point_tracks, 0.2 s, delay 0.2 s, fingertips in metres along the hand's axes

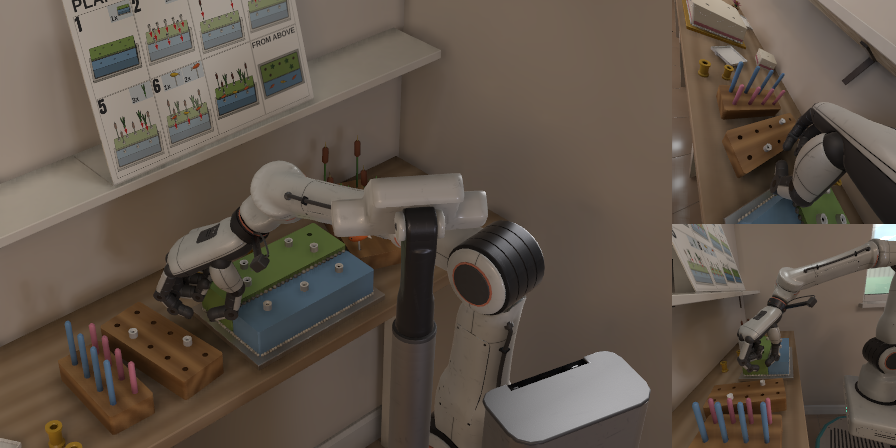R -225 157 1873, -3 81 59, -99 -10 9, 9, tips 24 45 155, 25 89 157, 9 62 105, -14 57 93, -30 56 85. Base. Camera 1292, 0 -81 -58
0: (197.3, 260.4, 1.803)
1: (208.8, 317.9, 1.872)
2: (191.6, 315.9, 1.875)
3 thumb: (0.024, 0.045, 0.155)
4 index: (0.025, 0.089, 0.157)
5 middle: (0.009, 0.062, 0.105)
6 ring: (-0.014, 0.057, 0.093)
7 little: (-0.030, 0.056, 0.085)
base: (0.000, 0.000, 0.000)

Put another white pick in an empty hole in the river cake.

0: (183.0, 274.8, 1.802)
1: (194.5, 332.2, 1.871)
2: (177.6, 329.5, 1.875)
3 thumb: (0.024, 0.044, 0.155)
4 index: (0.025, 0.088, 0.157)
